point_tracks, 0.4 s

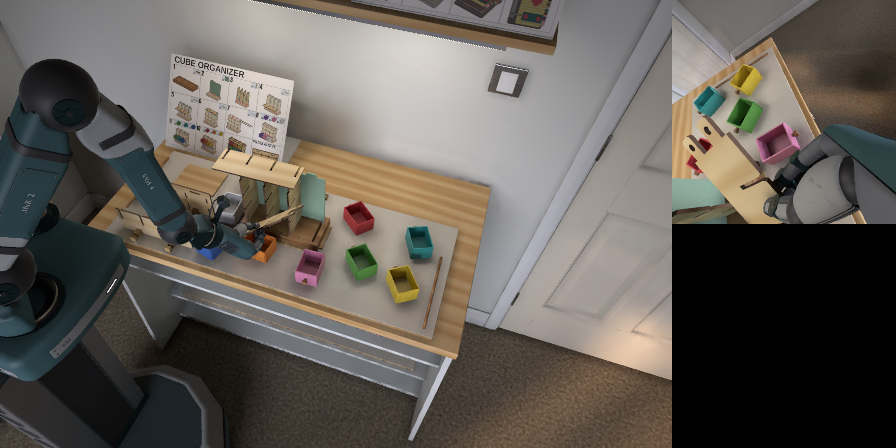R -190 13 1179, 29 -38 88, 52 83 19, 0, tips 16 39 124, 21 55 125, 5 54 125. Base. Camera 1108, 3 -65 -76
0: (233.0, 250.0, 1.074)
1: (254.3, 225.1, 1.177)
2: (258.8, 232.0, 1.181)
3: (0.016, 0.039, 0.124)
4: (0.021, 0.055, 0.125)
5: (0.005, 0.054, 0.125)
base: (0.000, 0.000, 0.000)

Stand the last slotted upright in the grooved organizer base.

0: (261.5, 252.1, 1.102)
1: (281.0, 221.3, 1.194)
2: (288.0, 225.4, 1.193)
3: (0.017, 0.052, 0.120)
4: (0.020, 0.047, 0.122)
5: (0.005, 0.049, 0.123)
